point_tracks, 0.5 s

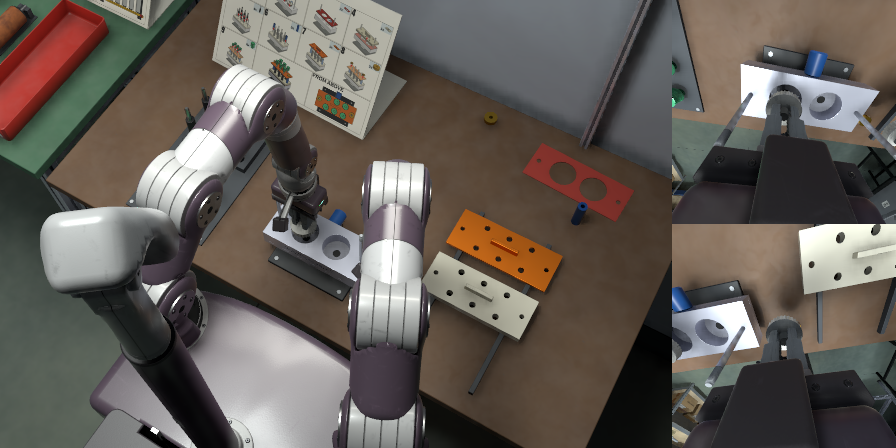R 106 84 1584, 3 47 88, 86 44 -27, 12. L -65 -10 1640, 3 47 88, 86 44 -26, 12. Base. Camera 1573, -3 -46 -89
0: (392.7, 238.8, 1.478)
1: (383.5, 263.6, 1.588)
2: (398.5, 271.3, 1.579)
10: (297.6, 186.9, 1.534)
11: (308.7, 221.6, 1.635)
12: (294.7, 214.3, 1.644)
base: (0.000, 0.000, 0.000)

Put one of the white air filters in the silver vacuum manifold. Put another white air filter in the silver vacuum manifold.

0: (393.1, 238.5, 1.478)
1: (386.6, 264.8, 1.587)
2: (395.9, 269.6, 1.581)
10: (298.9, 188.6, 1.540)
11: (307.1, 221.6, 1.643)
12: (298.5, 217.1, 1.649)
